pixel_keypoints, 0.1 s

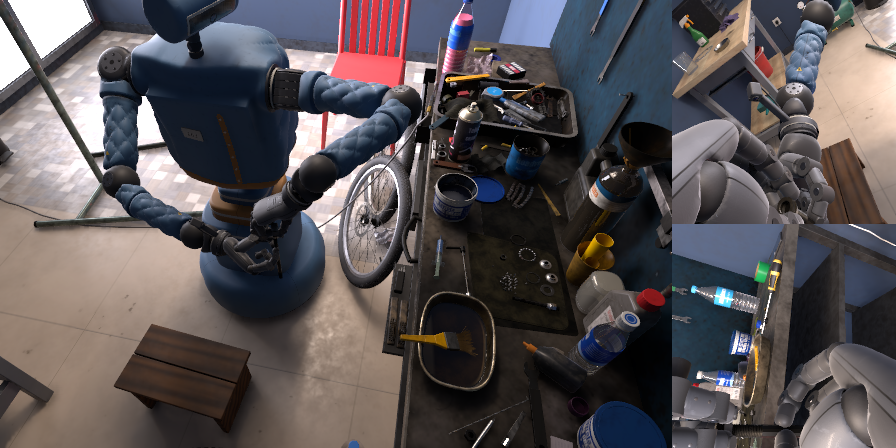R -134 57 988, 95 -32 -1, 31 92 -23, 0, tips 17 36 108, 24 52 109, 6 45 63, -14 43 56. L -138 19 946, 0 64 77, 100 -2 1, 8, tips 17 -35 123, 25 -61 124, 6 -59 123, -13 -40 59. Camera 876, 0 -65 -76

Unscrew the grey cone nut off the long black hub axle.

R395558500442528500444540500t506515494i499481482m500500500r500500500 L432456501443510503433513498t501490496i500506498m500504498r500499499
